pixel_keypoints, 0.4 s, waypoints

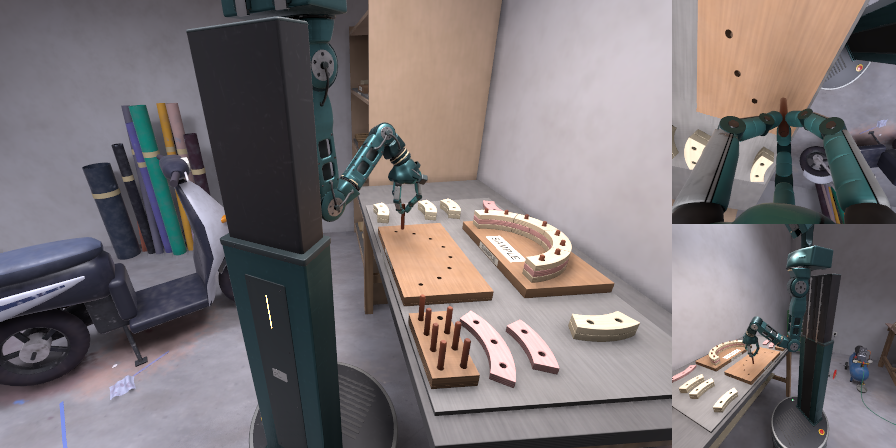R 216 -50 1046, 5 91 42, -99 0 12, 6, tips 0 -11 151, 9 5 151, -10 6 151. Base. Camera 573, -5 -90 -43

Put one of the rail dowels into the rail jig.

R561413551565464552555465548t500519489i477487483m523487483 B500500500
